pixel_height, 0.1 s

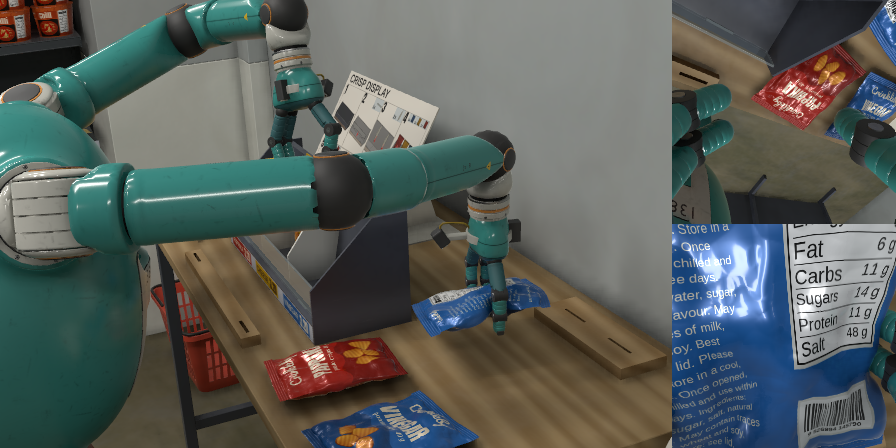R 186 628 1234, 0 100 1, -11 -1 99, 93, tips 0 -57 147, 12 53 147, -12 52 147. L -69 430 1362, 10 95 -30, 77 -27 -58, 59, tips 0 39 145, 12 -38 147, -12 -38 147. Base. Camera 672, -2 36 93, 100 7 0

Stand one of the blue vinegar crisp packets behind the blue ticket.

R472277091507514506484t500503500i500495500m500496500 L307162246493510494501t500500500i500500500m500500500 B500500500
